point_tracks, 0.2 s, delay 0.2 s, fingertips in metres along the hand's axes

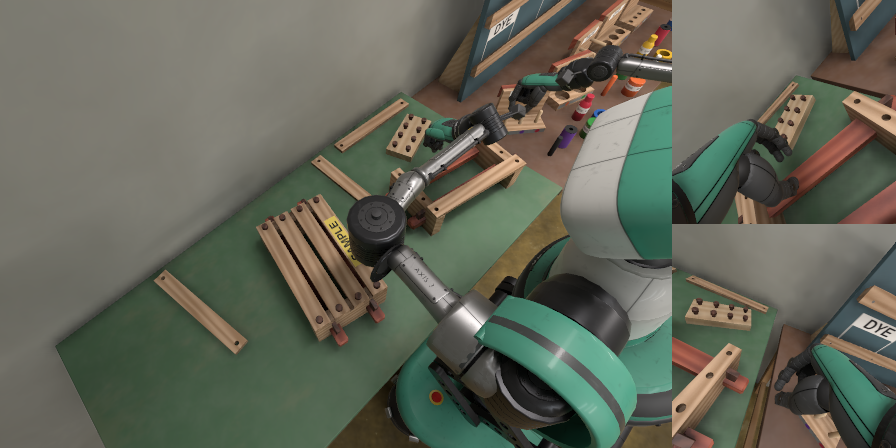R 491 -302 992, -15 61 78, -54 -71 45, 0, tips 11 38 126, 21 51 122, 6 44 65, -10 42 57, -21 41 52. L 272 -183 933, 3 50 86, 44 77 -47, 29, tips 15 -24 124, 24 -69 125, 6 -68 125, -10 -40 66, -22 -39 59. Base. Camera 828, -6 -52 -85
0: (541.5, 70.7, 0.899)
1: (518.3, 114.1, 0.987)
2: (512.6, 109.9, 0.997)
3 thumb: (0.011, 0.038, 0.126)
4 index: (0.021, 0.051, 0.122)
5 middle: (0.006, 0.044, 0.065)
6 ring: (-0.010, 0.042, 0.057)
7 little: (-0.021, 0.041, 0.052)
10: (453.0, 116.1, 0.830)
11: (447.0, 158.2, 0.922)
12: (436.0, 145.2, 0.945)
13 thumb: (0.015, -0.024, 0.124)
14 index: (0.024, -0.069, 0.125)
15 middle: (0.006, -0.068, 0.125)
16 ring: (-0.010, -0.040, 0.066)
17 little: (-0.022, -0.039, 0.059)
base: (0.000, 0.000, 0.000)

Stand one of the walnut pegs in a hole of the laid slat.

0: (541.5, 70.7, 0.899)
1: (518.2, 114.1, 0.987)
2: (512.6, 109.9, 0.997)
3 thumb: (0.017, 0.068, 0.108)
4 index: (0.025, 0.024, 0.107)
5 middle: (0.006, 0.045, 0.064)
10: (423.8, 107.9, 0.891)
11: (420.1, 148.4, 0.982)
12: (414.1, 137.1, 1.004)
13 thumb: (0.015, -0.028, 0.124)
14 index: (0.024, -0.065, 0.125)
15 middle: (0.006, -0.066, 0.125)
17 little: (-0.021, -0.039, 0.059)
